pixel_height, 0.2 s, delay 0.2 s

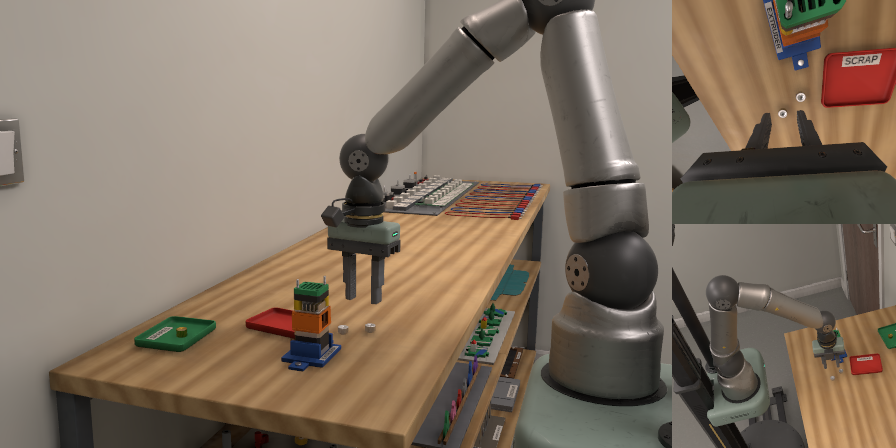R 45 343 1115, 0 100 0, -86 0 51, 37. Camera 414, 0 20 98, 100 0 0

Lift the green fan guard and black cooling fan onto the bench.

R337256145499585501520
